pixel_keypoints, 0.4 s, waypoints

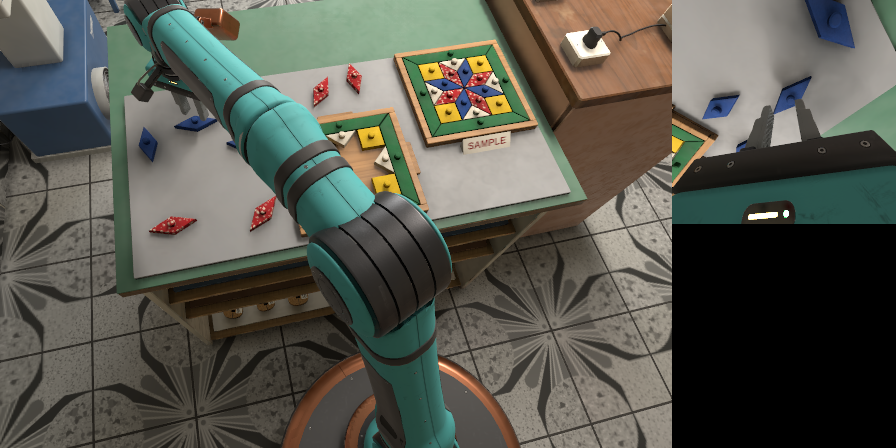R -289 -231 914, -4 42 91, -94 -33 11, 31. Base. Camera 815, 5 -41 -91

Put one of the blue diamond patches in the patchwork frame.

R337264504364332505344324503 B500501500
